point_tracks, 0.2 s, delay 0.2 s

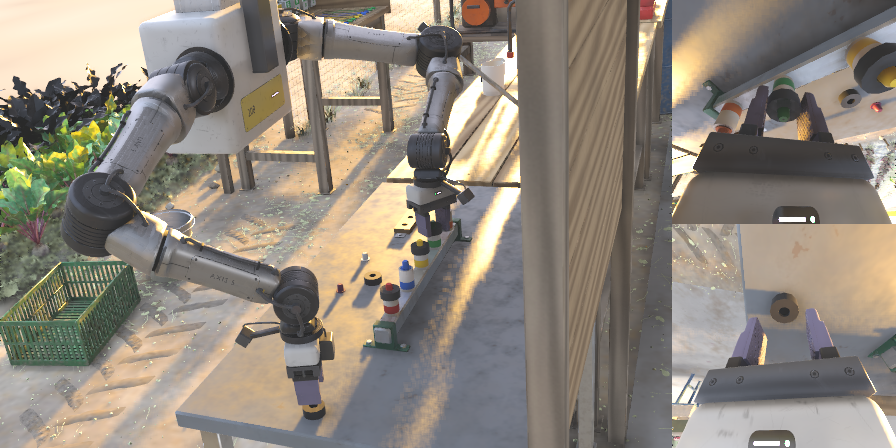R -42 269 1349, 12 91 40, 4 -41 91, 50. L 211 5 1762, 12 91 40, -86 29 -41, 37. Camera 837, -12 -91 -40
0: (299.6, 323.1, 1.301)
1: (307.9, 398.0, 1.317)
2: (310.9, 373.0, 1.381)
10: (428.5, 173.8, 1.714)
11: (421.7, 229.4, 1.750)
12: (443.3, 221.6, 1.773)

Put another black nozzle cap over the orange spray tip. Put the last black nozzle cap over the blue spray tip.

0: (299.9, 323.0, 1.302)
1: (308.2, 397.8, 1.318)
2: (311.2, 372.8, 1.382)
10: (428.4, 173.3, 1.714)
11: (419.1, 229.6, 1.749)
12: (445.8, 220.0, 1.777)
